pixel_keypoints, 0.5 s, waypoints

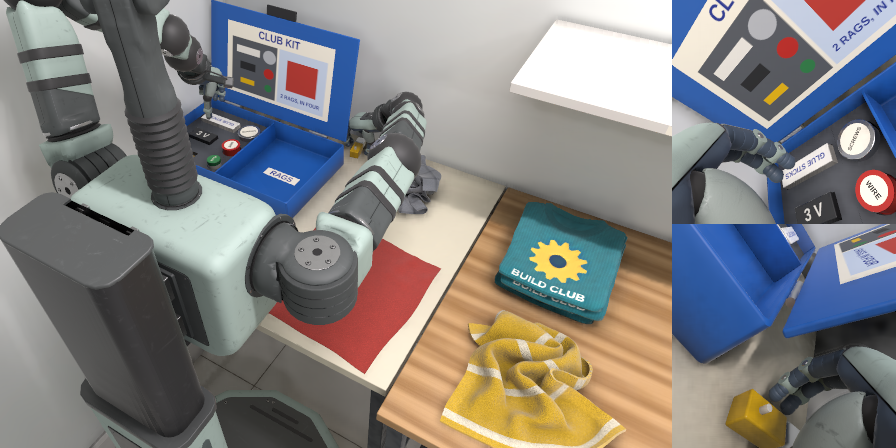R 54 -191 1380, -7 57 82, -80 -52 30, 37, tips 13 14 105, 20 64 105, 5 65 105, -8 34 55. L -268 -262 1237, -6 70 71, -14 70 -70, 56, tips 13 -5 104, 20 -73 105, 5 -74 105, -8 -34 55. Base. Camera 853, -1 -71 -70

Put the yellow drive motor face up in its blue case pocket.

R526329500529389501514375498t500507500i500494500m500493500r500500500 L372247500373337498383306502t500500500i500500500m500500500r500500499 B500500500
